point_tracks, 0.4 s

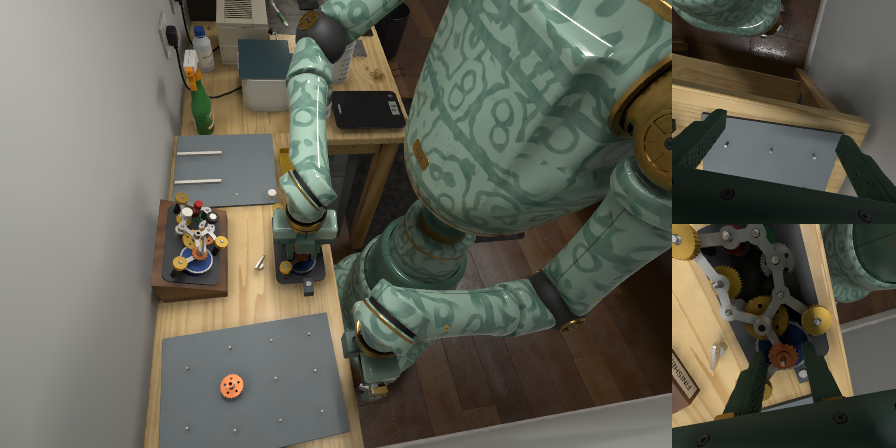R -68 57 744, -12 54 83, 99 1 14, 36. L 44 225 626, -12 54 83, 14 84 -53, 110. Base. Camera 731, 12 -54 -84
0: (304.5, 218.6, 0.644)
1: (287.2, 251.6, 0.740)
2: (315.0, 251.5, 0.748)
10: (376.1, 335.8, 0.526)
11: (368.2, 398.2, 0.592)
12: (354.5, 318.9, 0.660)
base: (0.000, 0.000, 0.000)

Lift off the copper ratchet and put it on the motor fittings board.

0: (304.7, 217.8, 0.644)
1: (292.3, 250.9, 0.741)
2: (309.6, 251.0, 0.746)
10: (376.1, 335.8, 0.526)
11: (368.2, 398.2, 0.592)
12: (354.4, 318.9, 0.660)
